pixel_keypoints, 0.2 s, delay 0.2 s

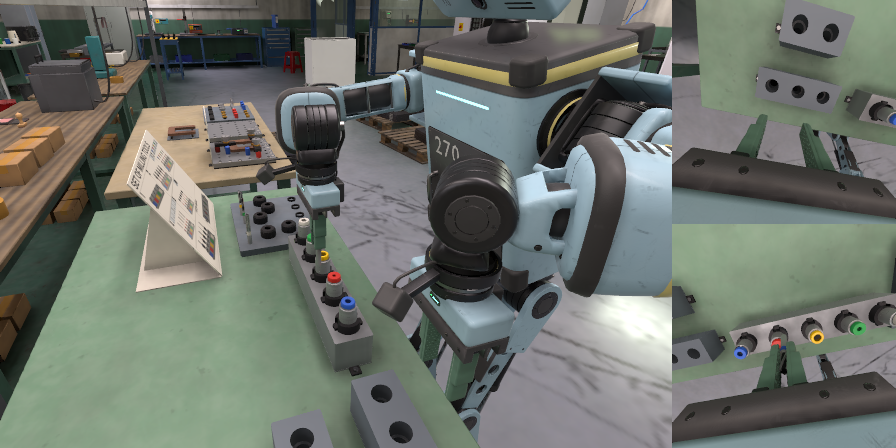R -33 29 719, 0 87 49, -32 -46 83, 9. L 120 163 442, 0 88 48, -31 -46 83, 46. Base. Camera 1413, 1 -88 -48

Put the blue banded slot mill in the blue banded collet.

R509456398510558410506548402 L620586500589682500621749500 B500500500
